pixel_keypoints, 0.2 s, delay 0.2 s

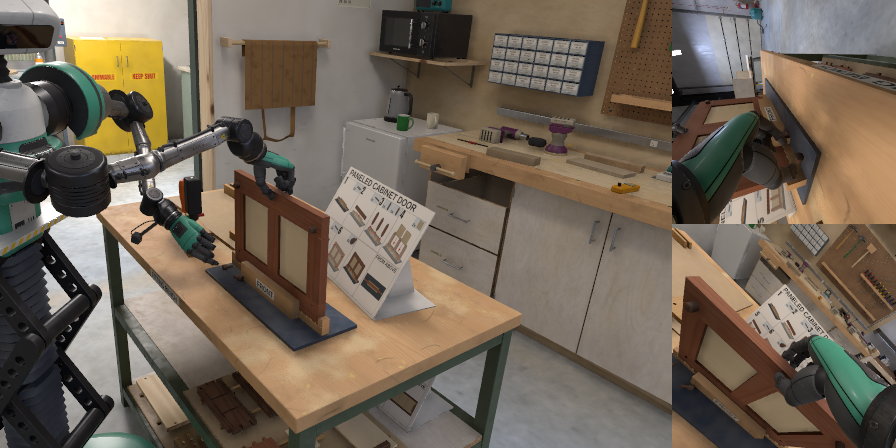R -147 -64 1290, 4 89 45, 65 -37 66, 12, tips 21 44 119, 23 73 125, 3 69 124, -10 40 66, -21 39 60. L -337 93 1484, 64 53 55, -42 -36 83, 19, tips 15 -23 124, 15 -71 125, 6 -44 74, -10 -41 66, -21 -39 59. Base. Camera 700, 6 -93 -37

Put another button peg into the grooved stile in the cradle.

R433386500435459503440456497t501527483i499477493m502482492r500500500l500500499 L344518504377547506381558501t499502500i500499500m500500500r500500500l500500500 B500500500
